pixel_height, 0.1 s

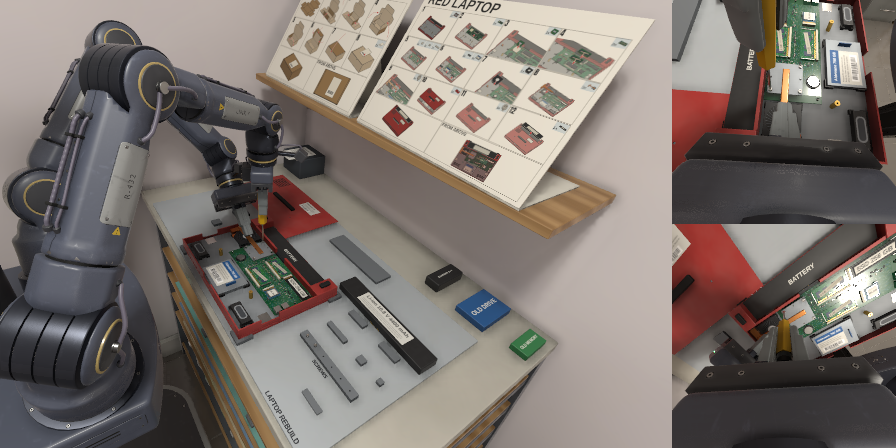R -131 481 769, 0 100 1, 13 1 -99, 16. L -176 571 789, 42 70 -58, -81 0 -59, 0. Base. Camera 620, 5 55 83, 100 -10 0

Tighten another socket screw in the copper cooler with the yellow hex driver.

R262207138499559500484 L247231047500500500500 B500500500
